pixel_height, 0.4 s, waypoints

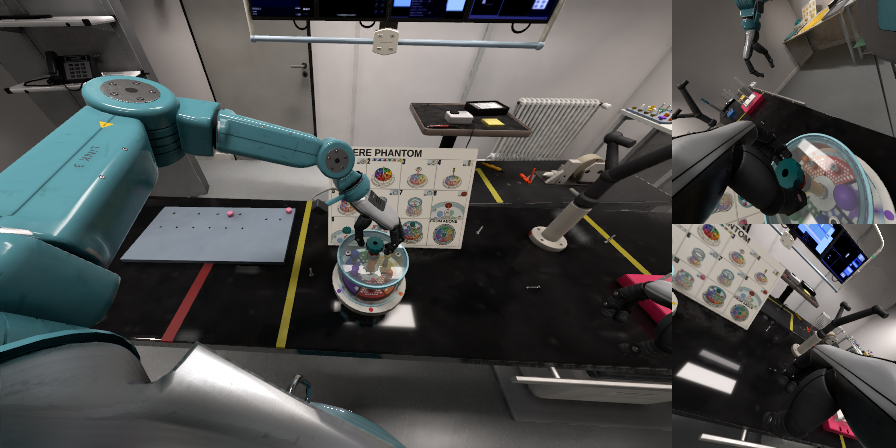R 442 361 128, -1 100 0, 39 0 92, 40, tips 15 19 125, 21 74 125, 4 75 125. L 90 400 331, -1 100 -1, -97 -1 26, 44, tips 15 -17 125, 24 -76 126, 7 -76 125. Base. Head 23 45. Camera 562, 0 71 70, 100 0 0

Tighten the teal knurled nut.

R621329201500500500499t500500500i500500500m500500500 L374244163500449499499t500500500i500500500m500500500 B500500500 E500500
